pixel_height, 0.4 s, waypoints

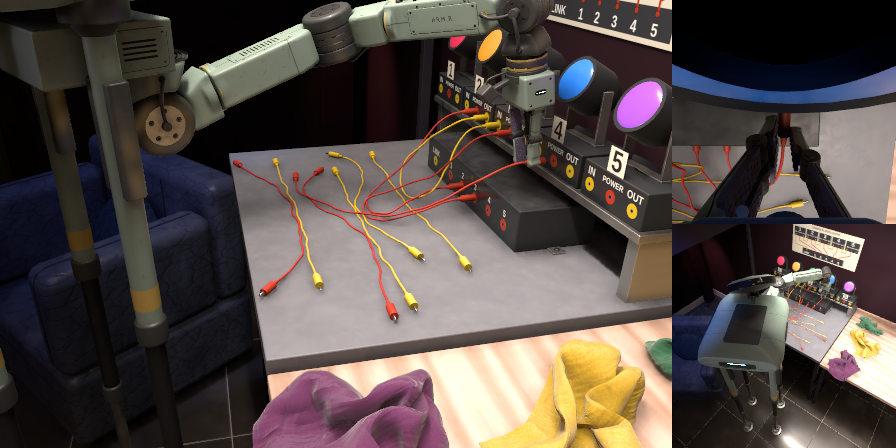R 333 357 1003, 18 98 4, 21 0 -98, 12. Base. Camera 516, 0 44 90, 100 0 0

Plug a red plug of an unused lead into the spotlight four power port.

R528154158500501500488 B501500500
